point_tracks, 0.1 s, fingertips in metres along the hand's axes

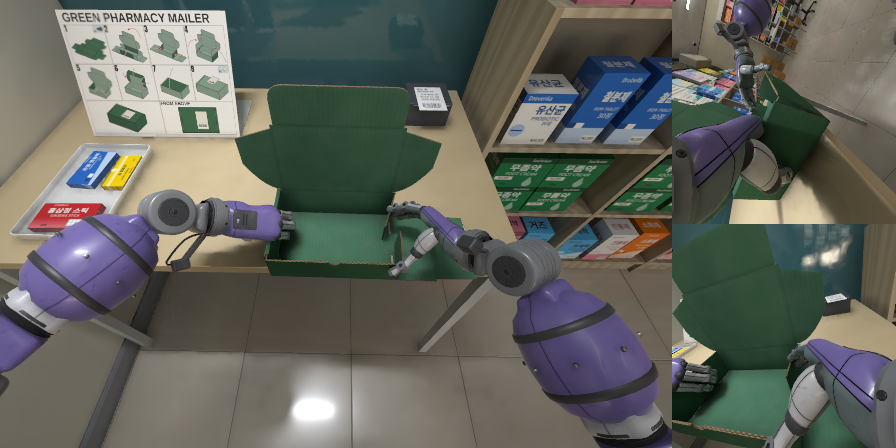R 105 30 562, -74 33 59, 10 -80 59, 96, tips 15 -23 118, 21 117 118, 3 117 120, -13 117 116. L -127 16 627, 14 8 99, -99 -2 14, 4, tips 15 -41 121, 21 -60 124, 4 -61 124, -13 -61 122. Base. Head 0 54. Camera 545, 0 -59 -81
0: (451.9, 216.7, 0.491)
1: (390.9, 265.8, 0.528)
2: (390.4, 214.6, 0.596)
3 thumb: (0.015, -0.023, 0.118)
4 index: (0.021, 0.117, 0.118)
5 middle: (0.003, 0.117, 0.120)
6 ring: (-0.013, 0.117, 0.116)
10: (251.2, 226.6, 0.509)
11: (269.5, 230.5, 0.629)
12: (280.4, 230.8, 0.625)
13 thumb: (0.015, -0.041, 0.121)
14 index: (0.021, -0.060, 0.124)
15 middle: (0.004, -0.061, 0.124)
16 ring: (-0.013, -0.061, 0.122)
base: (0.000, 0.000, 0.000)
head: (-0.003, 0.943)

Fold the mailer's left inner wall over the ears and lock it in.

0: (451.2, 217.4, 0.493)
1: (390.5, 266.6, 0.528)
2: (389.8, 215.8, 0.598)
4 index: (0.016, 0.115, 0.118)
5 middle: (0.006, 0.114, 0.120)
6 ring: (-0.012, 0.117, 0.116)
10: (242.9, 229.9, 0.511)
11: (270.1, 230.1, 0.629)
12: (278.7, 230.3, 0.624)
13 thumb: (0.017, -0.059, 0.114)
14 index: (0.020, -0.045, 0.119)
15 middle: (0.005, -0.053, 0.121)
16 ring: (-0.012, -0.057, 0.120)
head: (-0.001, 0.943)
